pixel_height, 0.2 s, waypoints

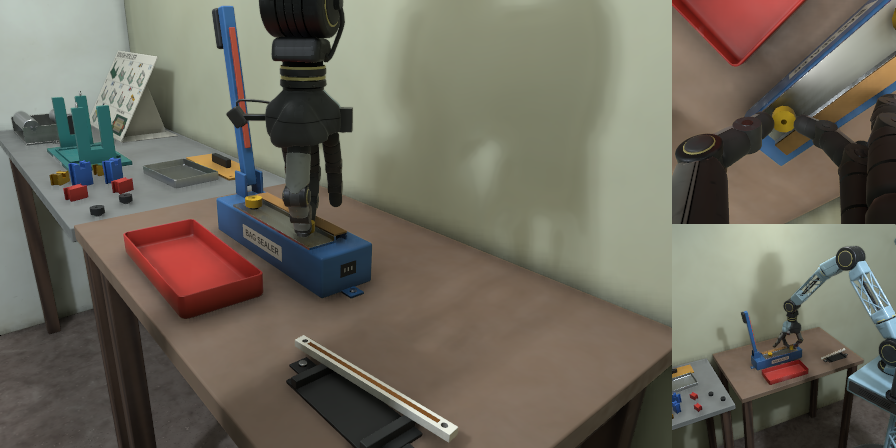R -40 256 699, 1 100 0, 13 0 99, 21, tips 0 -23 175, 30 103 173, 0 21 178, -30 95 177. Camera 355, 0 36 93, 100 -1 0

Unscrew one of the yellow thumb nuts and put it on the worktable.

R305212101500471501485t500503499i500501499m500495498r500500500
